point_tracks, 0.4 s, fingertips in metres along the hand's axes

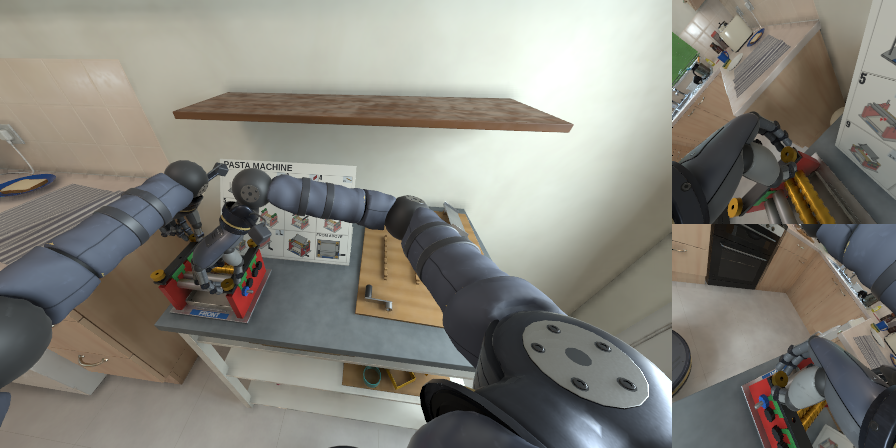R -236 126 489, 0 78 63, -87 30 -38, 23, tips 15 27 125, 24 65 125, 7 65 126, -10 40 65, -21 38 59. L -384 32 607, 0 78 63, 93 22 -28, 23, tips 15 -27 124, 24 -66 125, 6 -65 126, -10 -40 65, -21 -39 60. Base. Head -33 39. Camera 546, 0 -78 -63
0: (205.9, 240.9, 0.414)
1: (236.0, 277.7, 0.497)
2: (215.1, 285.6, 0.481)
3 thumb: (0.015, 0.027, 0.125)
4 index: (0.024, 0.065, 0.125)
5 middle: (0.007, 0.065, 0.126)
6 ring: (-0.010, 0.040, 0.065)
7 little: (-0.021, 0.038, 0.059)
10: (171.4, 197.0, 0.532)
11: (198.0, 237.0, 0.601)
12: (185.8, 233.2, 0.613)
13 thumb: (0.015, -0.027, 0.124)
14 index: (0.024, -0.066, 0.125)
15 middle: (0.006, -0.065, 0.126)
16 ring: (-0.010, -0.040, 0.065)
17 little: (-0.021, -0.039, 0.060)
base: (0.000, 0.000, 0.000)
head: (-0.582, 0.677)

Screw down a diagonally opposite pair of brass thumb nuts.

0: (205.2, 240.9, 0.413)
1: (230.8, 278.7, 0.494)
2: (218.8, 284.7, 0.482)
3 thumb: (0.015, 0.033, 0.124)
4 index: (0.023, 0.062, 0.126)
5 middle: (0.007, 0.061, 0.125)
6 ring: (-0.010, 0.040, 0.066)
7 little: (-0.021, 0.039, 0.060)
10: (170.9, 196.5, 0.530)
11: (197.4, 235.8, 0.602)
12: (185.2, 233.9, 0.608)
13 thumb: (0.016, -0.030, 0.123)
14 index: (0.024, -0.063, 0.125)
15 middle: (0.006, -0.062, 0.125)
16 ring: (-0.010, -0.040, 0.066)
head: (-0.580, 0.677)
